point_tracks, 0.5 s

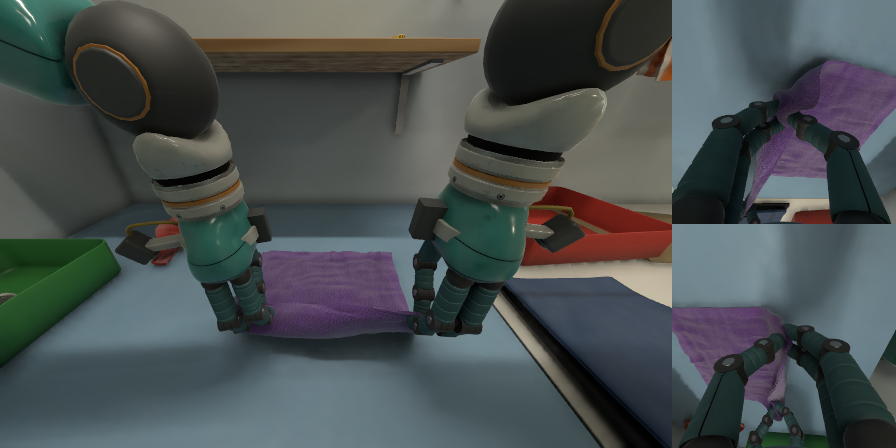R 97 97 243, -10 83 54, 0 54 -84, 0, tips 0 -8 147, 12 4 147, -12 4 148. L -97 102 274, 7 82 57, -18 -55 81, 0, tips 0 11 146, 12 -8 146, -12 -5 148. Base. Head 0 29. Camera 289, 0 -88 -48
0: (471.9, 218.7, 0.178)
1: (421.7, 304.3, 0.251)
2: (427.9, 320.6, 0.235)
3: (0.000, -0.008, 0.147)
4: (0.012, 0.004, 0.147)
5: (-0.012, 0.004, 0.148)
10: (220.3, 227.6, 0.206)
11: (257.0, 299.7, 0.283)
12: (255.2, 313.9, 0.266)
13: (0.000, 0.011, 0.146)
14: (0.012, -0.008, 0.146)
15: (-0.012, -0.005, 0.148)
base: (0.000, 0.000, 0.000)
head: (-0.001, 0.501)

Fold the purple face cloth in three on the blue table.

0: (471.4, 248.3, 0.176)
1: (423.6, 327.9, 0.248)
2: (430.2, 346.0, 0.231)
3: (0.000, 0.003, 0.142)
4: (0.012, -0.003, 0.144)
5: (-0.012, -0.006, 0.143)
10: (215.5, 247.6, 0.204)
11: (252.4, 314.0, 0.281)
12: (250.3, 329.1, 0.265)
13: (0.000, 0.001, 0.141)
14: (0.012, -0.002, 0.144)
15: (-0.012, 0.004, 0.144)
head: (0.000, 0.502)
